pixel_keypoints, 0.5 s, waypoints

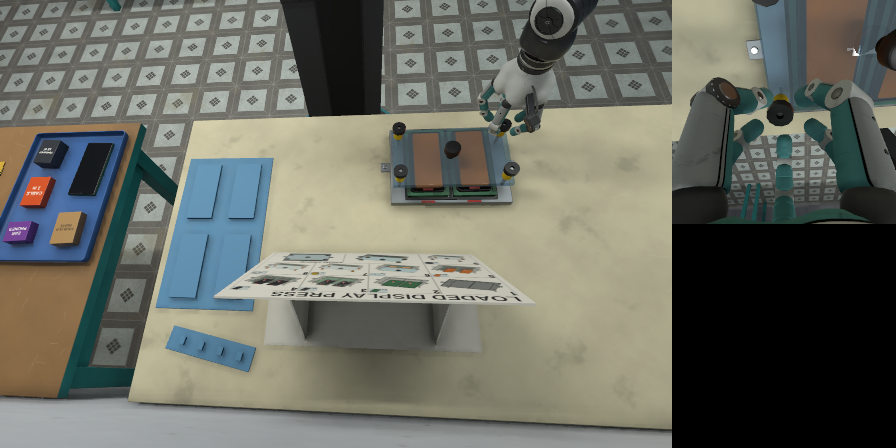R 357 -220 757, 9 39 91, -48 -78 39, 44, tips 0 -30 146, 29 -10 146, 18 24 146, -17 25 146, -29 -9 146. Base. Camera 739, -10 -39 -92

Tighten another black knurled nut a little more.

R688286523678366518656333521t500500500i500500500m500500500r500500500l500500500
